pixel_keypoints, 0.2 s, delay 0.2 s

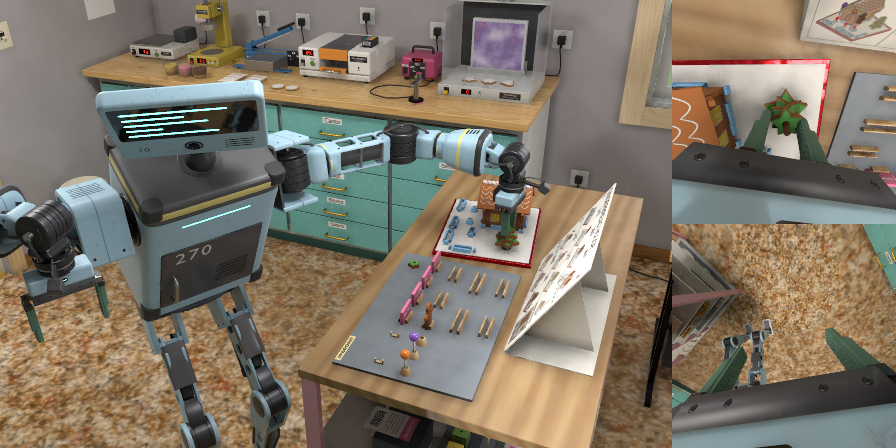R -492 184 1256, 4 87 49, -83 30 -47, 110. L 475 10 1858, 5 87 49, -55 43 -72, 37. Base. Camera 1012, -4 -87 -49

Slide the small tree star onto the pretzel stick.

L673446500665512497674496502 B500500500
